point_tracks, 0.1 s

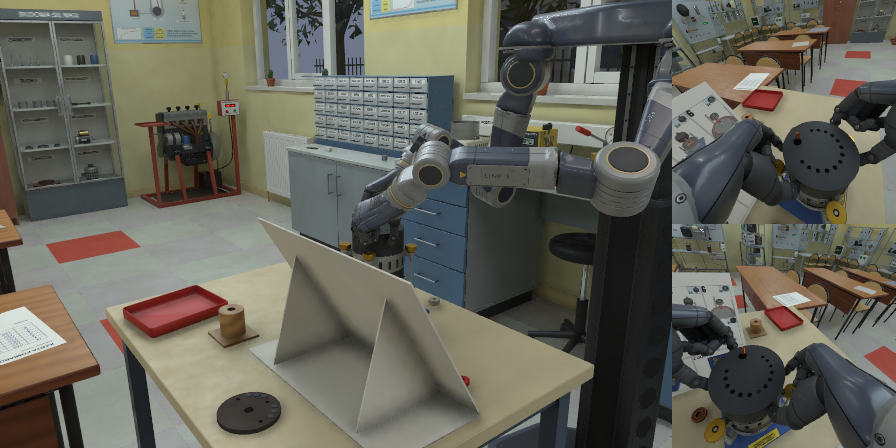R 98 3 1251, -5 98 -20, -99 -2 17, 31, tips 13 15 125, 15 78 125, 6 44 74, -10 40 66, -22 40 59. L 81 33 1147, 10 72 69, 99 2 -16, 31, tips 14 -15 125, 15 -78 125, 6 -44 74, -10 -40 66, -22 -39 59. Base. Camera 1360, -3 -96 -28
0: (380.5, 173.1, 1.275)
1: (390.0, 224.4, 1.247)
2: (367.5, 224.0, 1.255)
3: (0.013, 0.015, 0.125)
4: (0.015, 0.078, 0.125)
5: (0.006, 0.044, 0.074)
6: (-0.010, 0.040, 0.066)
7: (-0.022, 0.040, 0.059)
10: (371.0, 195.1, 1.065)
11: (386.6, 239.2, 1.143)
12: (361.9, 238.7, 1.151)
13: (0.014, -0.015, 0.125)
14: (0.015, -0.078, 0.125)
15: (0.006, -0.044, 0.074)
16: (-0.010, -0.040, 0.066)
17: (-0.022, -0.039, 0.059)
base: (0.000, 0.000, 0.000)

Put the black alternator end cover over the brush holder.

0: (382.8, 172.9, 1.273)
1: (391.1, 224.5, 1.244)
2: (369.3, 223.8, 1.254)
3: (0.016, 0.016, 0.124)
4: (0.015, 0.077, 0.125)
10: (369.0, 195.0, 1.067)
11: (385.4, 238.9, 1.145)
12: (361.8, 238.0, 1.155)
13: (0.016, -0.016, 0.125)
14: (0.015, -0.077, 0.125)
17: (-0.021, -0.039, 0.059)
